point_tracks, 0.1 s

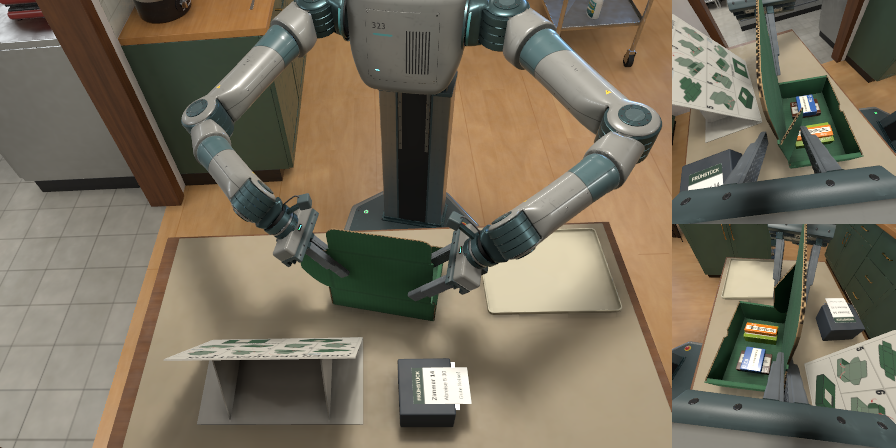R 15 100 1170, 70 57 44, -25 77 -59, 2. L 176 122 1135, -54 40 74, 26 -76 59, 60. Base. Camera 1138, -10 -63 -77
0: (302.6, 238.4, 1.117)
1: (343.2, 264.3, 1.177)
2: (340.7, 272.7, 1.163)
10: (457.3, 261.0, 1.046)
11: (420.4, 265.1, 1.159)
12: (414.3, 296.0, 1.112)
base: (0.000, 0.000, 0.000)

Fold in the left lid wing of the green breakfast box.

0: (303.2, 238.4, 1.118)
1: (343.6, 265.1, 1.176)
2: (341.4, 272.5, 1.164)
10: (454.0, 260.7, 1.048)
11: (417.3, 264.8, 1.160)
12: (411.1, 295.7, 1.113)
